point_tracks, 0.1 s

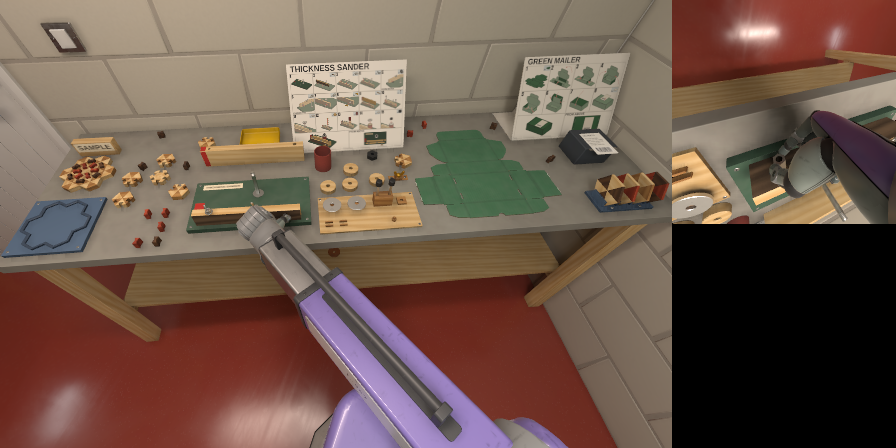R -155 -9 933, 43 -39 81, -62 52 58, 0, tips 17 33 121, 16 64 122, 7 32 70, -8 29 64, -18 31 56. Base. Camera 780, 0 -60 -80
0: (258.2, 237.1, 0.836)
1: (285.3, 218.1, 0.927)
2: (281.8, 221.6, 0.939)
3: (0.017, 0.033, 0.121)
4: (0.016, 0.064, 0.122)
5: (0.007, 0.032, 0.070)
6: (-0.008, 0.029, 0.064)
7: (-0.018, 0.031, 0.056)
base: (0.000, 0.000, 0.000)

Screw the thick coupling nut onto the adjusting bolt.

0: (267.7, 230.9, 0.820)
1: (288.6, 217.3, 0.928)
2: (279.8, 220.7, 0.938)
3: (0.016, 0.024, 0.121)
4: (0.015, 0.073, 0.123)
5: (0.007, 0.032, 0.073)
6: (-0.008, 0.029, 0.070)
7: (-0.018, 0.030, 0.061)
